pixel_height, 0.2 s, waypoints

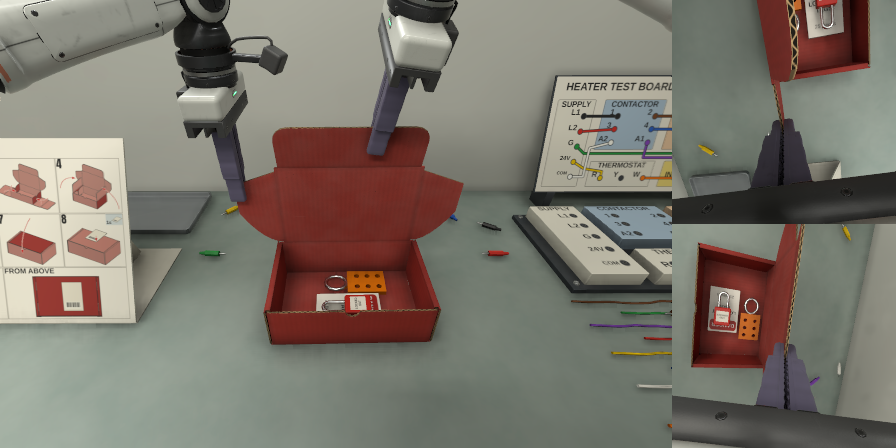R 58 167 426, -14 95 29, -1 -30 95, 2. L -156 253 437, 0 100 5, 1 5 -100, 2. Base. Head 0 36. Camera 445, 0 59 81, 100 0 0

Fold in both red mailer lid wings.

R376145276507501500498 L237191192499500500498 B500500500
